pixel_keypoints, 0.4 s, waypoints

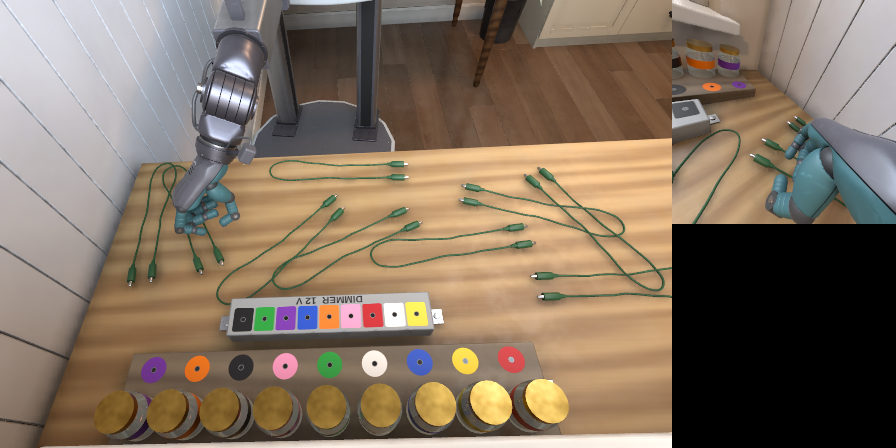R -215 12 664, 19 74 64, -88 43 -22, 9, tips 17 28 104, 18 68 105, 6 36 87, -9 31 79, -18 32 70. Base. Camera 582, -5 -56 -83

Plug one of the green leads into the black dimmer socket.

R351444502387520501375529503t500502500i500499500m499500500r500500499l500501500 B500500500
